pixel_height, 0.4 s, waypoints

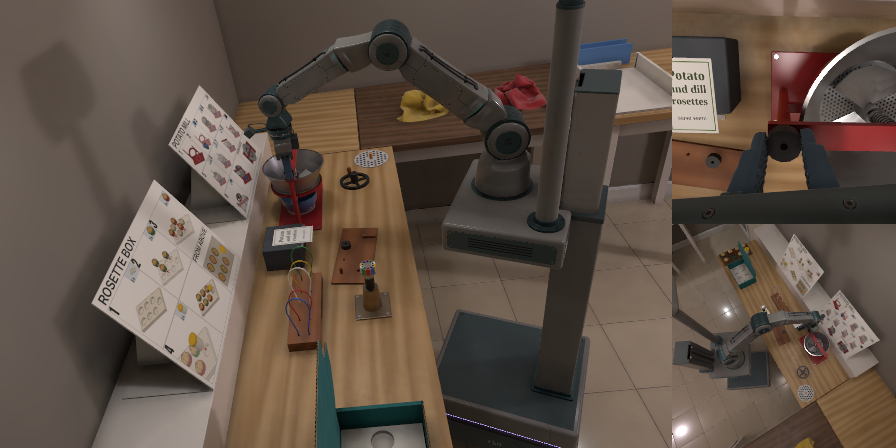R -242 790 1398, 0 100 0, -12 0 99, 28. Base. Camera 995, -7 58 81, 99 13 0

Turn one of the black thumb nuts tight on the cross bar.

R288171205500499500511 B500500500
